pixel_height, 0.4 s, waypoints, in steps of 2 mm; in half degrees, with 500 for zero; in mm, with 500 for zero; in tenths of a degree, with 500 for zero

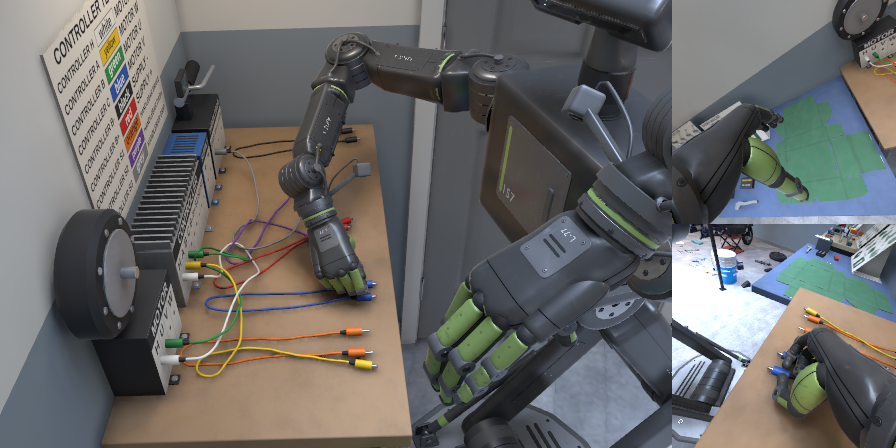R 31 770 783, 42 91 1, 8 -2 -100, 1, tips 18 34 106, 20 56 105, 7 43 71, -10 40 62, -21 40 56. L 128 402 331, 0 100 0, 96 0 26, 96, tips 15 12 123, 21 -106 124, 4 -106 125, -13 -107 122, -28 -104 102. Base. Camera 1634, -1 63 78, 100 2 0

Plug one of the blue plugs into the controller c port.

R363281437503500499515t500492501i498512502m500500503r500500502l500500502 L502349616t500500500m500500500 B500500500
